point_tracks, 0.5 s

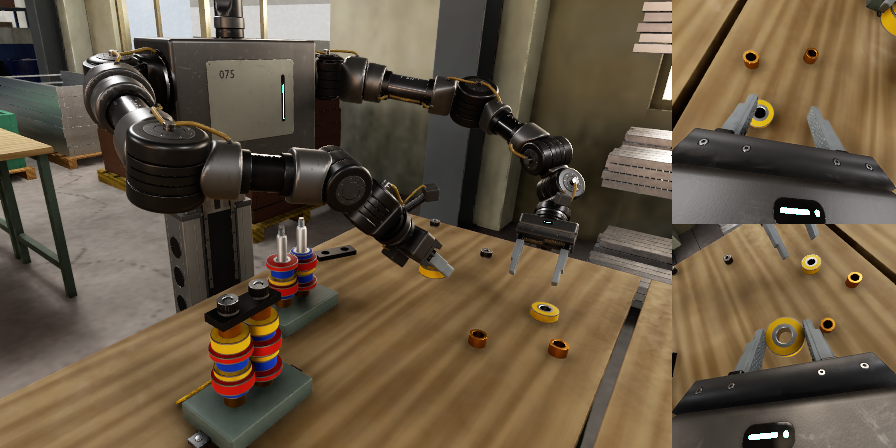R 181 72 857, 63 49 61, 51 33 -79, 51. L 398 99 936, -41 85 -34, -85 -22 48, 70. Base. Camera 518, 2 -93 -37
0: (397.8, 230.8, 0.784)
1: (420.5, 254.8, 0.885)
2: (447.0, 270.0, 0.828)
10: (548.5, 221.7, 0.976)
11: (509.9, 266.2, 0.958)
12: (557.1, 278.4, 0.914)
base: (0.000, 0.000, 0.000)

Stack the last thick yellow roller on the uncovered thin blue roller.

0: (338.6, 202.4, 0.751)
1: (354.7, 228.1, 0.863)
2: (382.3, 237.0, 0.827)
10: (555.4, 240.1, 0.972)
11: (523.6, 288.5, 0.942)
12: (572.6, 298.6, 0.909)
